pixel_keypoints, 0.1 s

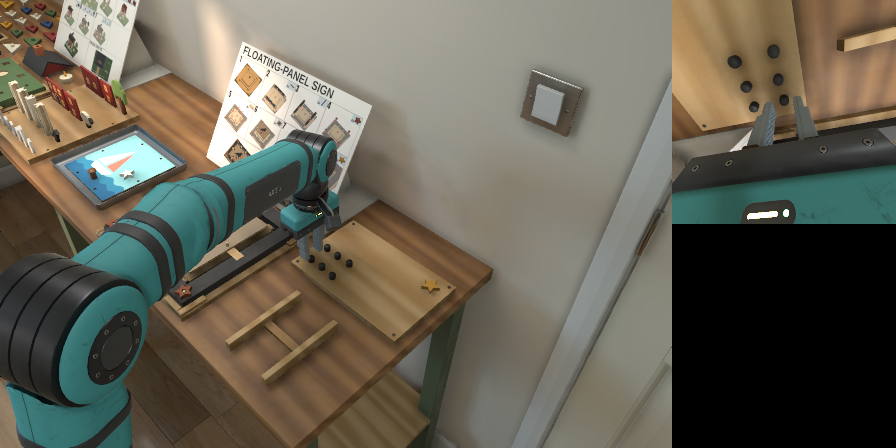R -49 50 1140, -1 75 66, -71 46 -53, 26. Base. Camera 1642, 0 -75 -67

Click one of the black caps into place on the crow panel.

R473475509 B500500500
